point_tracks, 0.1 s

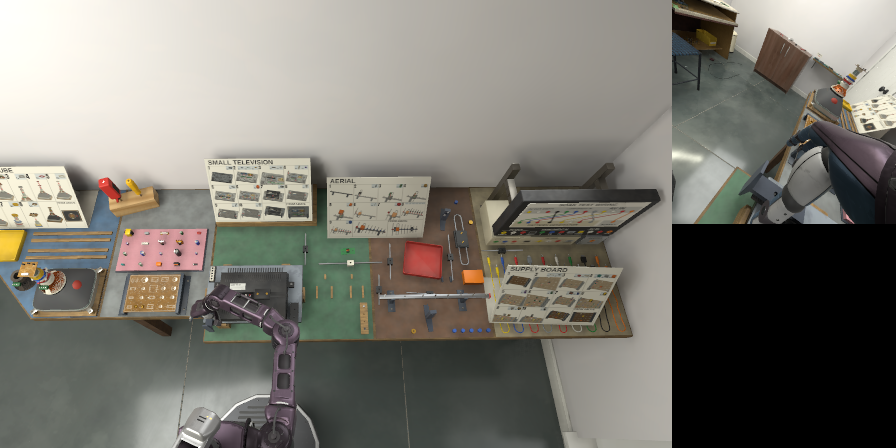R -485 354 1558, 0 57 82, -100 0 -1, 61, tips 13 -11 103, 13 89 104, 5 36 62, -8 34 55, -18 33 50. Base. Camera 2472, 1 -43 -90
0: (194.4, 305.7, 1.460)
1: (214.2, 319.2, 1.558)
2: (192.1, 319.3, 1.558)
3: (0.013, -0.011, 0.103)
4: (0.013, 0.089, 0.104)
5: (0.005, 0.036, 0.062)
6: (-0.008, 0.034, 0.055)
7: (-0.018, 0.033, 0.050)
base: (0.000, 0.000, 0.000)

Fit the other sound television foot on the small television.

0: (195.6, 305.2, 1.460)
1: (214.7, 318.9, 1.558)
2: (193.7, 318.6, 1.558)
3: (0.013, -0.007, 0.104)
4: (0.013, 0.085, 0.105)
7: (-0.018, 0.033, 0.049)
